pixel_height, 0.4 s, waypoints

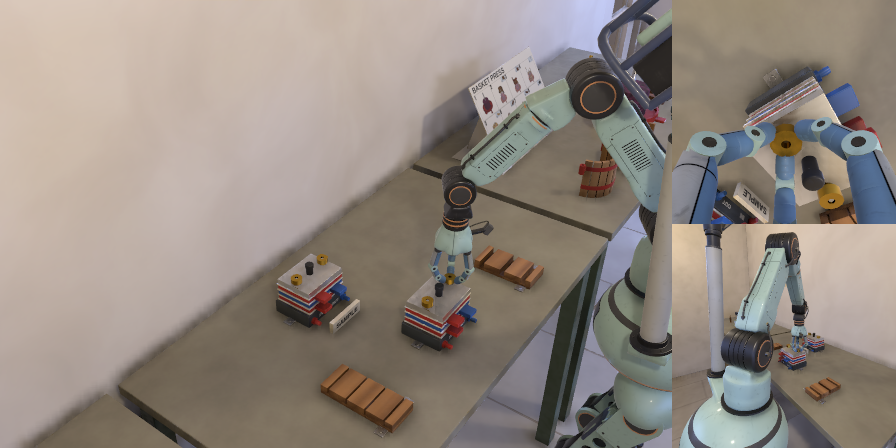R 249 1144 1421, -1 100 0, -17 0 -98, 22, tips 0 -17 146, 17 9 146, -17 11 146. Base. Camera 1269, -1 57 82, 100 2 0

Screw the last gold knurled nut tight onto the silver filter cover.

R450274127499603499485t500511495i482495491m515488491 B500500500
